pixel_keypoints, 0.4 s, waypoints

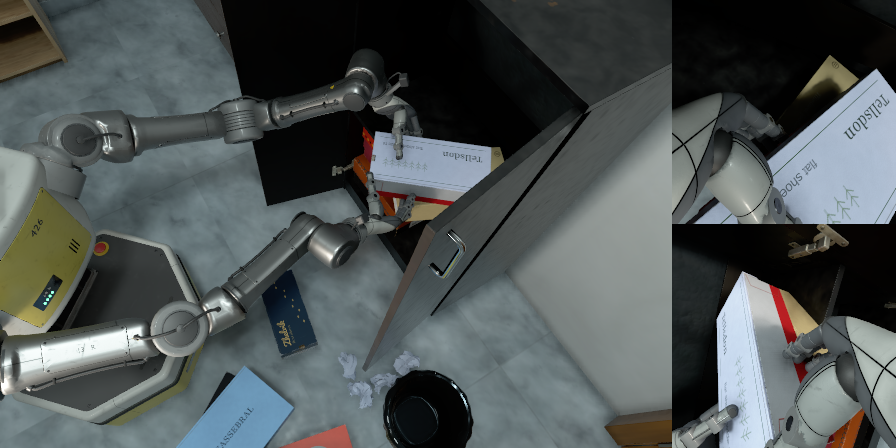R 132 -87 1123, 22 -87 45, 80 42 43, 104, tips 9 -10 133, 25 113 135, 9 118 136, -11 113 131. L 189 -186 1171, 26 94 20, -53 31 -79, 92, tips 9 8 133, 24 -101 138, 5 -99 136, -11 -113 131. Camera 1608, 2 -44 -90

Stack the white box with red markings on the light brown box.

R530509502516426494557456496t500500500i500501500m498493500r500500500 L562300497557377492574370504t500502500i501491497m501488499r500500500
